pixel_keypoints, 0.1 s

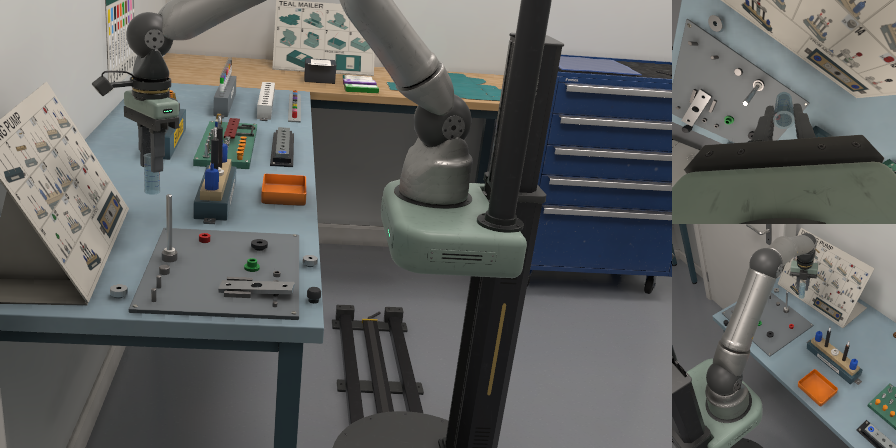R -330 -110 1382, -7 93 37, -67 -32 67, 27. Base. Camera 598, 7 -93 -37

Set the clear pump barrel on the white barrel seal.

R328275527332374533327371520 B500500500
